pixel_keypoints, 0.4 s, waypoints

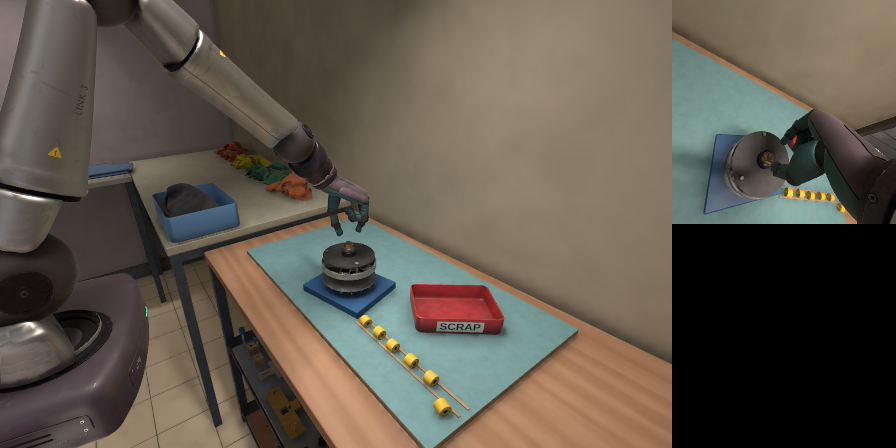R 30 10 775, 4 91 41, 95 -16 28, 17, tips 15 24 125, 15 69 125, 6 44 74, -10 40 66, -21 39 60. Base. Camera 502, -3 -91 -41

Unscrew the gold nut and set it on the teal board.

R510452517502528514521523517t500500500i500500500m500500500r500500500l500500500 B500500500
